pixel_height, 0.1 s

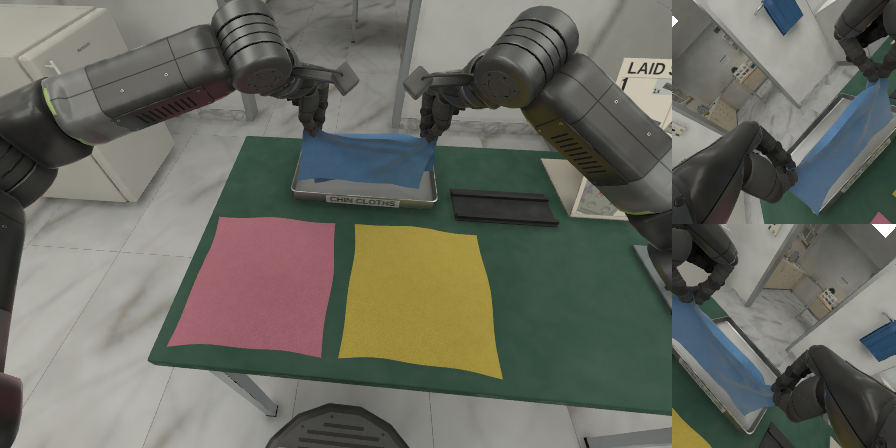R 161 321 459, 1 99 17, -17 -16 97, 0, tips 16 36 123, 24 46 124, 6 44 123, -10 43 56, -22 42 51. L -39 321 483, 1 99 17, -35 16 -92, 0, tips 18 -30 123, 22 -44 123, 5 -41 122, -10 -43 56, -22 -42 51. Base. Head 6 49. Camera 515, 0 78 62, 100 1 0

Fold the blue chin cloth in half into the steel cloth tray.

R427132182502500499500t504532484i494486493m498487491r500499500l500500500 L316124184502500500500t501469487i496513493m498510493r500500500l500500500 B500500500 E501500
